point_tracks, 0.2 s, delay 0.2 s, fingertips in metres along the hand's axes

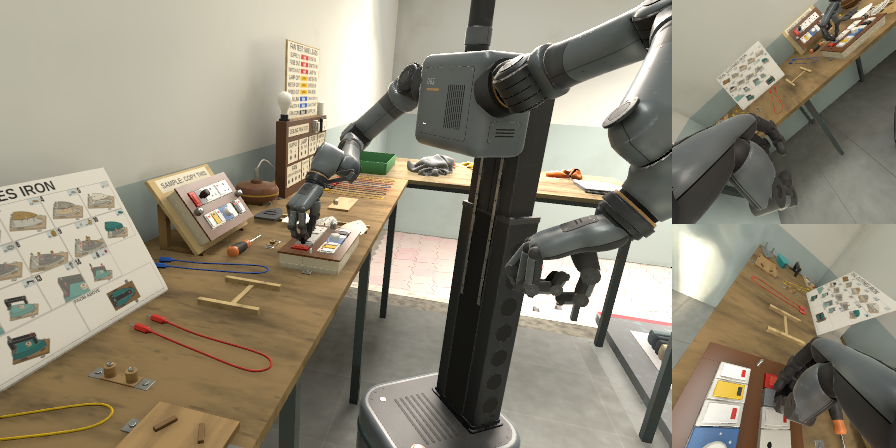R -81 28 1184, -4 96 29, -61 21 -76, 8, tips 14 32 123, 24 52 122, 6 62 126, -13 41 57. L 280 105 593, -6 95 30, 95 15 -29, 11, tips 17 -27 108, 26 -66 109, 6 -44 75, -13 -40 67. Base. Camera 463, 6 -95 -30
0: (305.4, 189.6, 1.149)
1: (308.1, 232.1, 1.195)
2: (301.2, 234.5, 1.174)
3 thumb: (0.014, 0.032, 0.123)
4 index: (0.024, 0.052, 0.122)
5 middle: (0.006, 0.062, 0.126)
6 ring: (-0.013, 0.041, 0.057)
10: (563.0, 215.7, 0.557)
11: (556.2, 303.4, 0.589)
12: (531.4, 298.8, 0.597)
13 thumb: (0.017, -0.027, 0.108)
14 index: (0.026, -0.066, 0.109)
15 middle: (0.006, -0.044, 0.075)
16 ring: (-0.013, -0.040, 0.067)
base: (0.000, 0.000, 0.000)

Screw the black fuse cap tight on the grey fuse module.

0: (304.3, 189.4, 1.151)
1: (306.5, 233.1, 1.188)
2: (299.1, 232.8, 1.187)
3 thumb: (0.019, 0.052, 0.116)
4 index: (0.024, 0.047, 0.121)
5 middle: (0.006, 0.046, 0.119)
6 ring: (-0.013, 0.042, 0.056)
10: (562.2, 215.8, 0.557)
11: (555.5, 303.5, 0.589)
12: (530.7, 298.8, 0.598)
base: (0.000, 0.000, 0.001)
